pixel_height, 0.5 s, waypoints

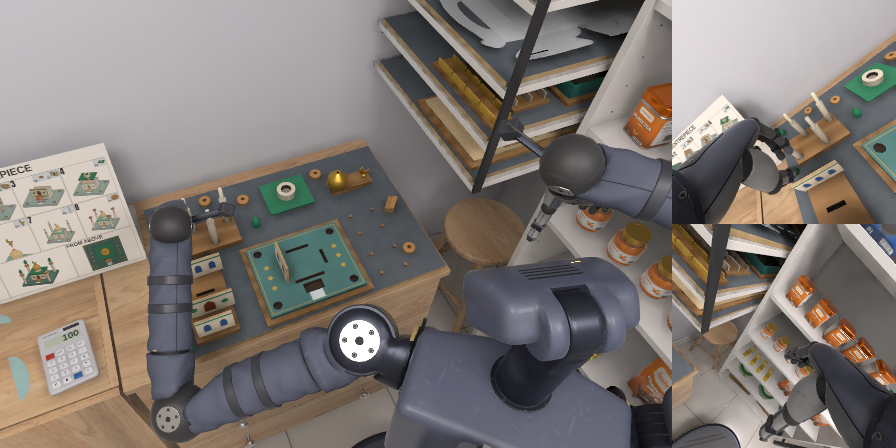R 367 633 512, 0 100 0, 79 0 62, 96, tips 15 -12 123, 21 106 124, 4 106 125, -13 107 122, -28 104 102. L -303 893 656, -3 100 8, 40 9 -91, 17, tips 15 -31 124, 24 -63 126, 6 -62 125, -10 -40 66, -22 -39 59. Base. Camera 1077, 2 79 61, 100 -2 0

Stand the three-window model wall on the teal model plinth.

R556215444 L195262075501501500501t500501500i500500500m500500500r500500500l500500500 B500500500
